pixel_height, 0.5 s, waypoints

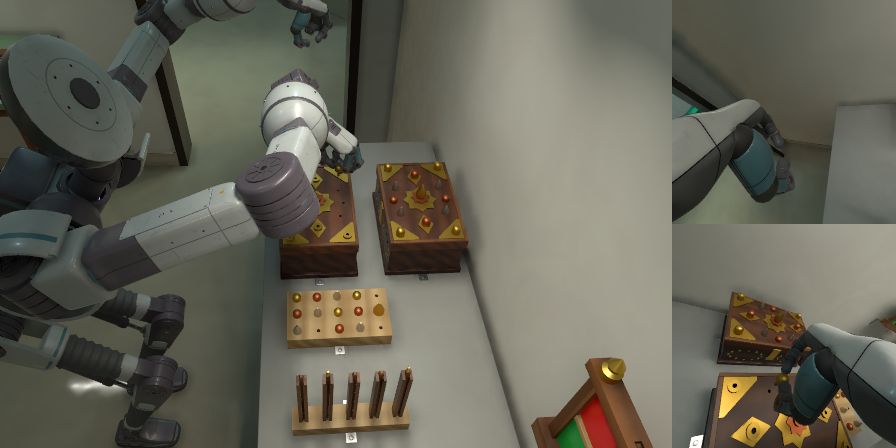R 27 927 1023, 0 100 -1, 90 0 -44, 5, tips 24 39 134, 29 74 136, 9 56 79. L -53 755 1364, -1 100 0, -72 -1 -69, 10, tips 24 -37 133, 26 -79 135, 9 -54 93. Base. Camera 1130, 2 74 67, 100 -2 0

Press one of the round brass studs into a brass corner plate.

R340160180500500499495t502514493i500486492m500499500 L311043375500500500501t500501500i500500500m500500500 B500500500
